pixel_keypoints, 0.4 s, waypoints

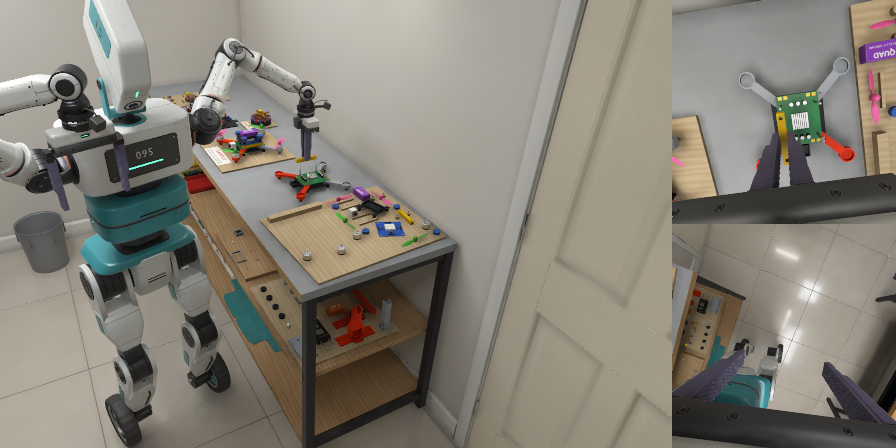R -546 -68 1211, -3 84 54, -74 35 -58, 128. L -117 -268 2080, -3 84 54, 49 48 -73, 12. Base. Camera 1020, 3 -84 -54

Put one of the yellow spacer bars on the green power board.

L471356504473400506471397502 B500500500
